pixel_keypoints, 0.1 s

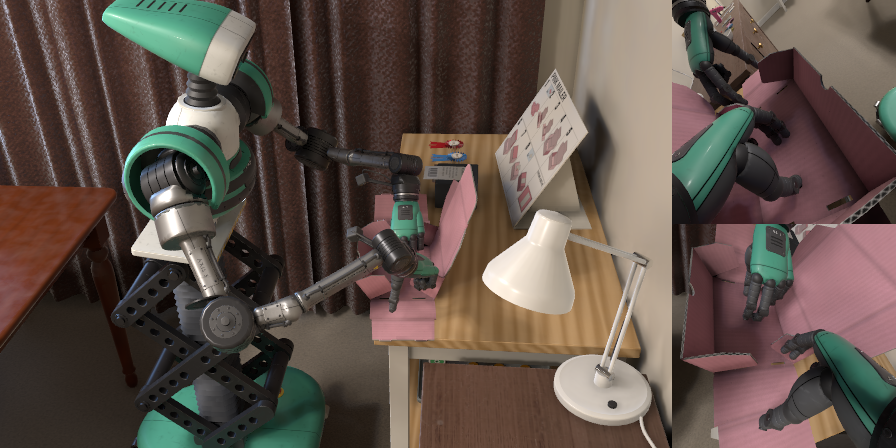R 152 147 1566, -3 79 62, 63 -46 62, 87, tips 15 -5 125, 24 97 126, 6 97 125, -10 41 66, -21 40 59. L 151 82 1729, 6 85 52, 8 -52 85, 52, tips 14 -13 124, 24 -81 125, 6 -78 125, -10 -40 66, -21 -39 60. Base. Camera 1798, -5 -85 -52

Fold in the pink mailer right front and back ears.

R578536516558621514588579516t500500500i501501499m501502500r500500500l499500499 L562492505563547501563568509t497494500i500502501m501497501r499500500l500500500 B500500500
